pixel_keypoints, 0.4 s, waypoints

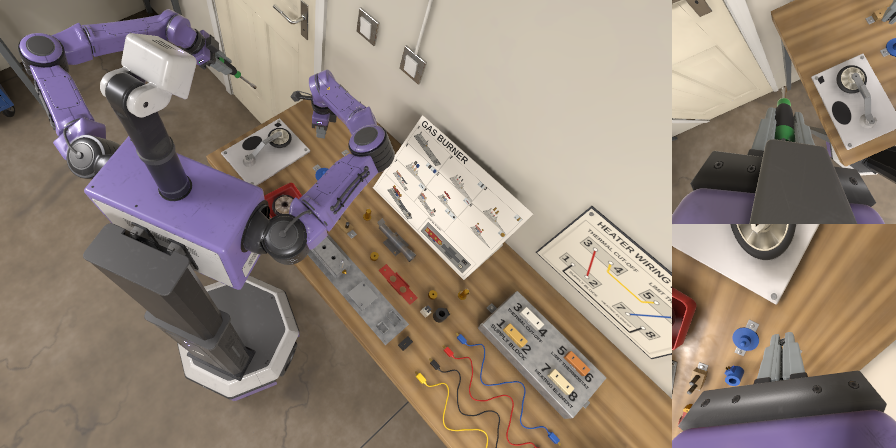R -48 -301 1430, -6 45 89, 17 -88 45, 7. L -352 -507 1394, 49 21 85, 11 95 -30, 25. Base. Camera 1250, 7 -45 -89

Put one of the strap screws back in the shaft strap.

R455317502458357504454353499 L362233499390269501390258498 B500500500
